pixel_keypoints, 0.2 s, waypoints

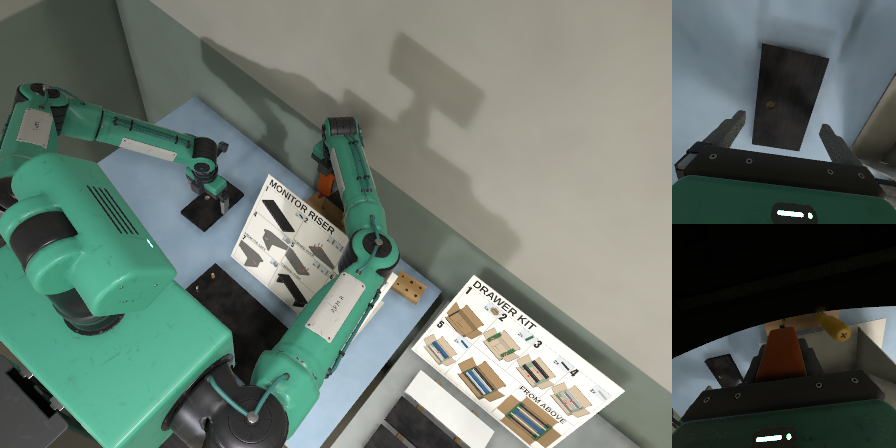R -20 -116 1405, -15 49 86, 74 63 -23, 42. L -370 -76 1512, -13 49 86, 80 57 -20, 110. Base. Camera 1378, 14 -48 -86

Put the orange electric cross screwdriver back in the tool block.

R498395499485426499499443500 L370425500 B500500500
